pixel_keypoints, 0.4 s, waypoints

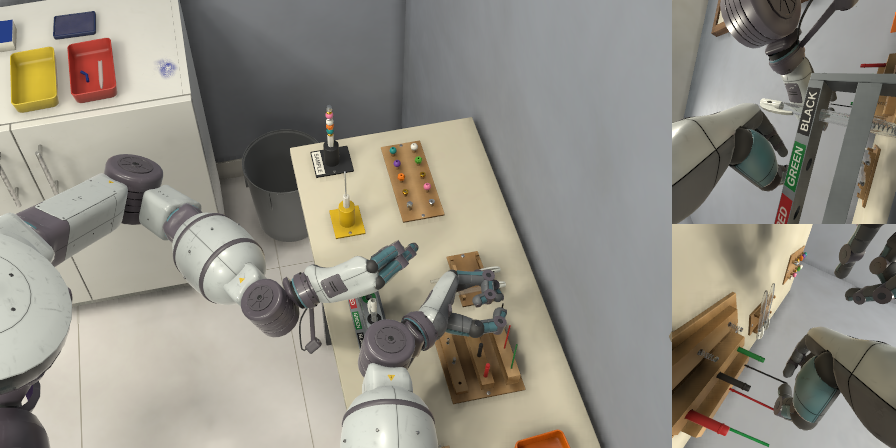R 289 136 1533, 99 6 15, -4 -81 59, 4, tips 24 41 133, 27 76 135, 9 54 93. L 116 48 1579, 75 -45 49, -48 16 87, 7, tips 21 -39 153, 23 -78 155, 9 -54 93. Base. Camera 2241, -3 -59 -81

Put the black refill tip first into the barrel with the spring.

R600611499668624500666610498t500505500i500495500m500500500 L515588500560541501570537499t500500500i500500500m500500500 B500500500
